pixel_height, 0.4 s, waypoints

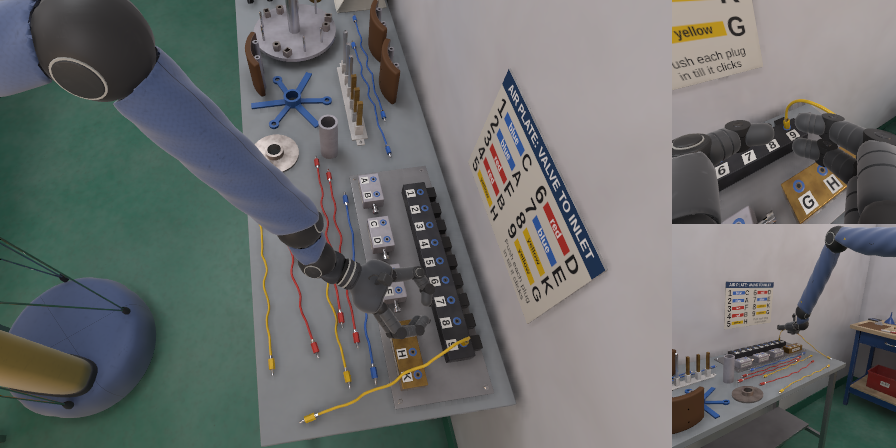R 180 882 256, 87 39 -31, -37 12 -92, 20, tips 0 -22 158, 15 21 160, -15 21 160. Base. Camera 1041, -1 88 47, 100 1 0

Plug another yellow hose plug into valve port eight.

R371258186533523523501t500500500i500500500m500500500 B500500500
